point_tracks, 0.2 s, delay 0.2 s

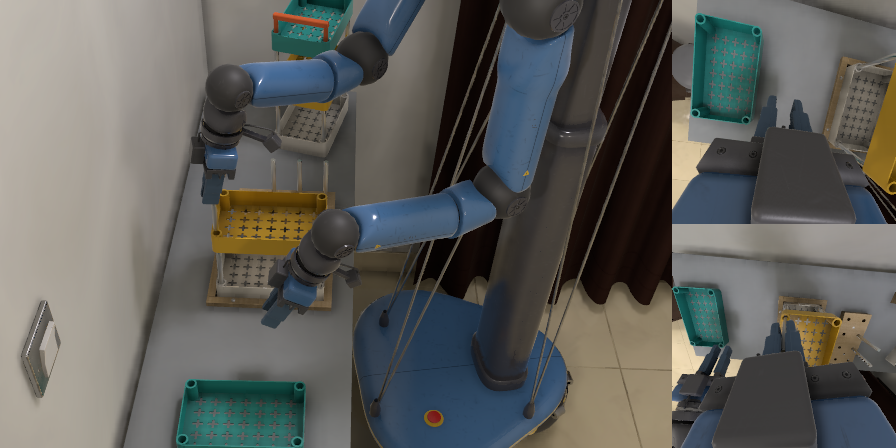R -221 -53 1463, -23 73 64, -24 -68 69, 9. L -110 153 1429, -49 62 61, 1 -70 72, 22. Base. Camera 1264, 3 -72 -70
0: (219.0, 138.7, 1.386)
1: (210.4, 198.5, 1.453)
2: (208.3, 187.7, 1.473)
10: (303.4, 271.3, 1.356)
11: (271.7, 302.9, 1.444)
12: (270.1, 321.9, 1.414)
base: (0.000, 0.000, 0.000)

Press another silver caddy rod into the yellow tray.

0: (218.8, 140.1, 1.387)
1: (209.9, 198.1, 1.457)
2: (208.4, 190.6, 1.471)
10: (303.3, 271.2, 1.356)
11: (271.6, 302.8, 1.444)
12: (270.1, 321.8, 1.414)
